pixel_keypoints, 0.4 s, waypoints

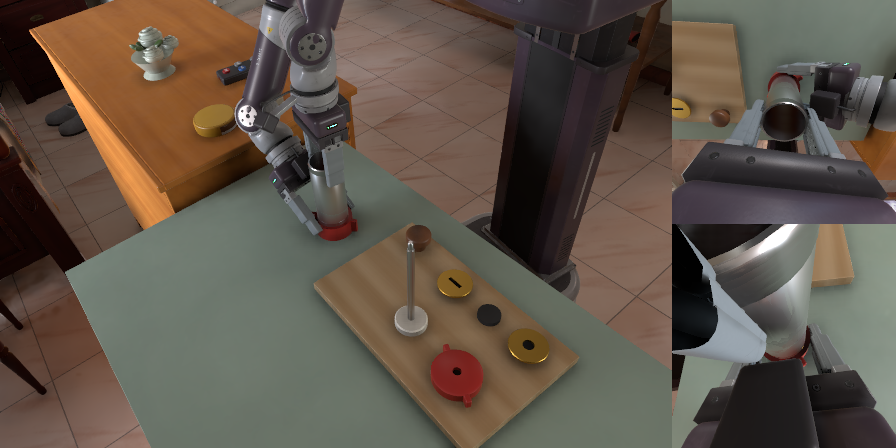R -9 -15 931, 58 81 2, -73 54 -41, 67. L -16 -93 845, 10 70 71, -45 -60 66, 54. Base. Camera 1452, -11 -70 -71

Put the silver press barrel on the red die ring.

R455405500510469498478503502 L479319500477391509503438490 B500500500
